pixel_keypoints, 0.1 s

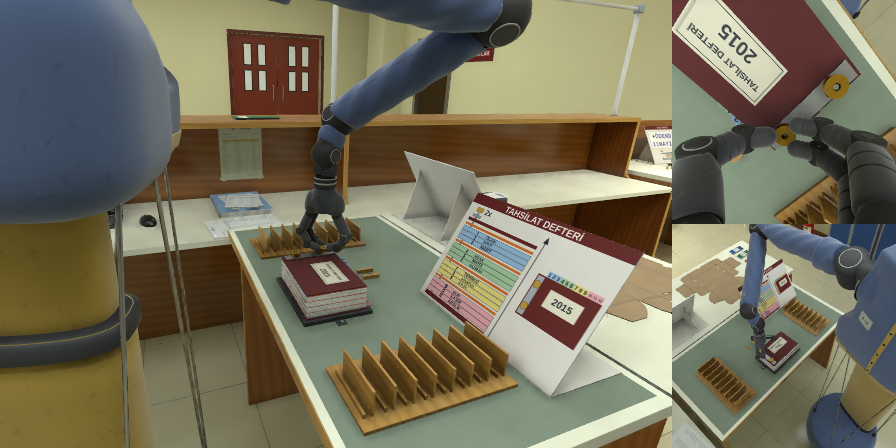R -34 71 1148, -3 95 32, -89 -17 42, 13, tips 0 -20 158, 15 15 160, -15 15 160. Base. Camera 1333, 3 -94 -33

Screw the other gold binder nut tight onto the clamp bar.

R488475500489539500485535501t500505497i500495497m500495497 B500500500
